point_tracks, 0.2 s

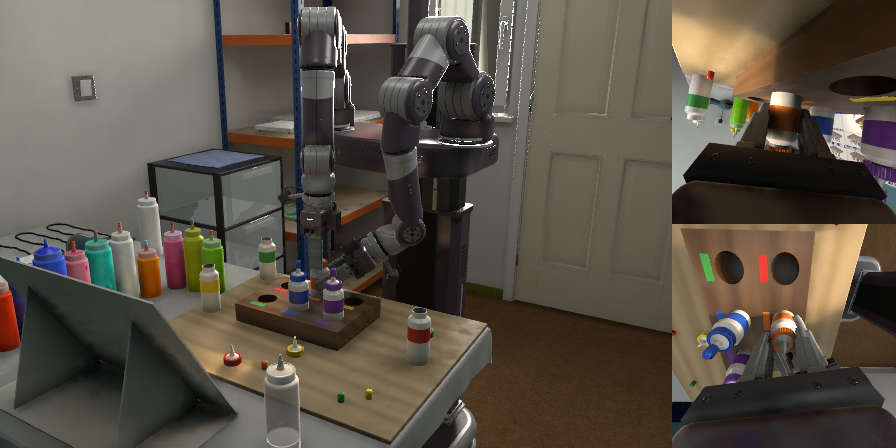R -36 79 1315, 1 95 30, 35 -29 89, 32. L -29 125 1330, -83 53 16, 1 30 -95, 40. Base. Camera 597, -1 -95 -30
0: (317.7, 206.6, 1.279)
1: (314.1, 263.1, 1.292)
2: (323.0, 255.0, 1.339)
10: (367.5, 251.2, 1.311)
11: (321.9, 284.8, 1.301)
12: (322.2, 274.2, 1.358)
base: (0.000, 0.000, 0.000)

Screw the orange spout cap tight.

0: (317.8, 206.9, 1.279)
1: (311.2, 261.6, 1.303)
2: (325.8, 257.0, 1.329)
10: (367.4, 251.2, 1.311)
11: (321.8, 283.9, 1.306)
12: (322.0, 275.2, 1.353)
